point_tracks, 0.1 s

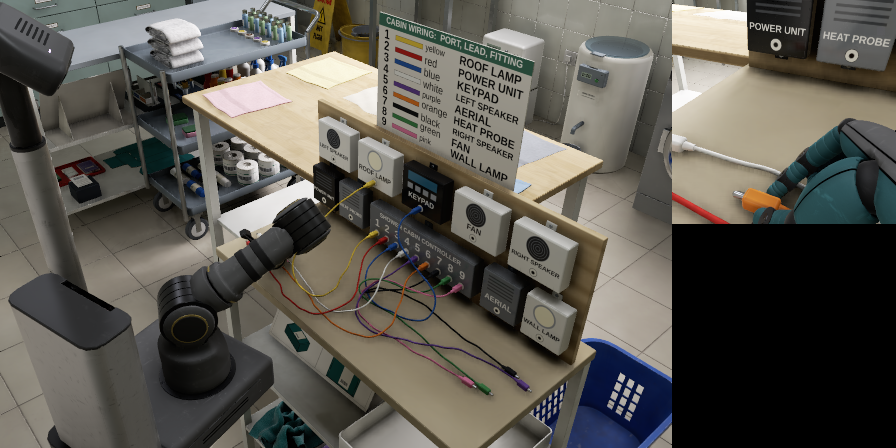R -158 89 1736, -38 35 86, 80 -34 49, 3, tips 13 28 104, 14 49 105, 5 37 57. Base. Camera 1054, -1 -83 -56
0: (289.2, 242.4, 1.633)
1: (270.8, 258.8, 1.730)
2: (278.2, 255.7, 1.742)
3: (0.013, 0.028, 0.104)
4: (0.014, 0.049, 0.105)
5: (0.005, 0.037, 0.057)
base: (0.000, 0.000, 0.000)

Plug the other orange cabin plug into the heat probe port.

0: (289.3, 242.5, 1.633)
1: (271.3, 258.7, 1.731)
2: (277.8, 255.9, 1.741)
3: (0.013, 0.033, 0.103)
4: (0.014, 0.045, 0.104)
5: (0.005, 0.037, 0.056)
